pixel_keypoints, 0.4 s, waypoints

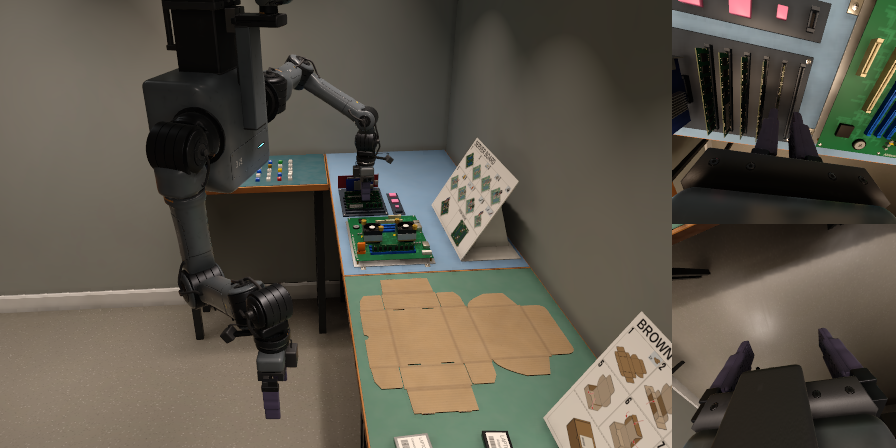R -118 336 1120, 1 90 44, -4 44 -90, 94. L 108 -104 2064, 1 90 44, 7 44 -90, 19. Base. Camera 897, -1 -90 -45

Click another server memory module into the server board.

R436678500 L528413507528462507527456507 B500500500
